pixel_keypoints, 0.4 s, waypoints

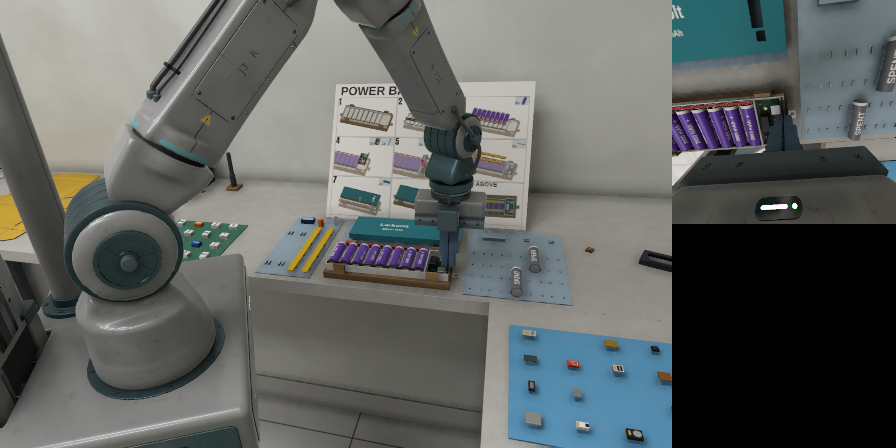R 196 60 876, 8 89 46, 95 7 -30, 1. Base. Camera 501, -8 -89 -46

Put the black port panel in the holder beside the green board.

R613453494607546496616547498 B500500500
